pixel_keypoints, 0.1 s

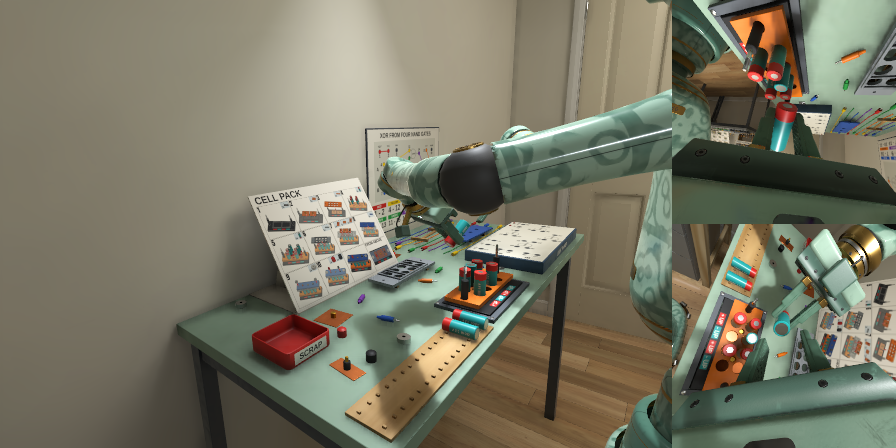R 323 -31 874, -61 78 -12, -79 -61 6, 45. L 272 30 856, 67 60 43, -40 -20 90, 25. Base. Camera 388, -5 -97 -22

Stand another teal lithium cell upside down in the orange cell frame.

R662422500 L586468503612514492618517518 B500500500
